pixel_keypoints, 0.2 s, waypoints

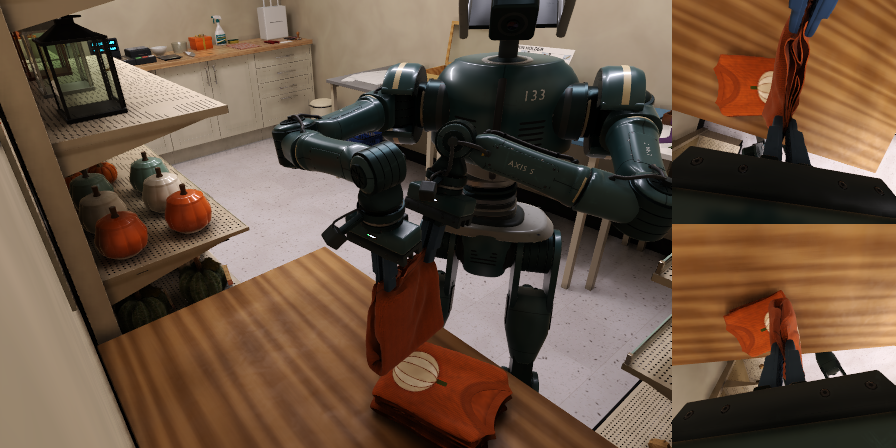R 81 92 756, 11 81 57, -72 -33 61, 6. L 161 54 836, -18 93 34, -70 -36 61, 6. Base. Camera 1551, -6 -87 -49

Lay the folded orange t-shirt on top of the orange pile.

R549498503551586515540580506 L598450522572537519582543528 B500500500
